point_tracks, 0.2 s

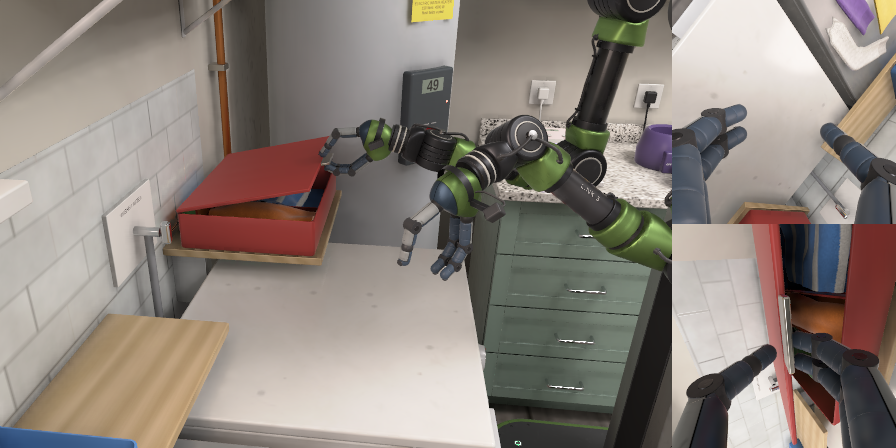R -16 -145 1307, -91 33 27, 41 85 34, 13, tips 0 -16 145, 12 15 147, -12 15 146. L 137 59 905, -41 90 14, -74 -24 -63, 69, tips 0 43 145, 12 -42 147, -12 -43 147. Base. Camera 628, 1 -91 -42
0: (377.5, 137.8, 1.275)
1: (324.5, 151.0, 1.301)
2: (330.7, 164.3, 1.312)
3: (0.000, -0.016, 0.145)
4: (0.012, 0.015, 0.147)
5: (-0.012, 0.015, 0.146)
10: (457.9, 190.1, 0.888)
11: (404.6, 255.1, 0.878)
12: (441.9, 266.5, 0.933)
13: (0.000, 0.043, 0.145)
14: (0.012, -0.042, 0.147)
15: (-0.012, -0.043, 0.147)
base: (0.000, 0.000, 0.000)

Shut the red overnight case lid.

0: (378.6, 143.8, 1.280)
1: (325.6, 156.2, 1.306)
2: (331.6, 169.4, 1.317)
4: (0.012, 0.014, 0.146)
5: (-0.012, 0.014, 0.147)
10: (457.9, 190.1, 0.888)
11: (404.4, 255.1, 0.877)
12: (442.1, 266.6, 0.933)
14: (0.012, -0.043, 0.147)
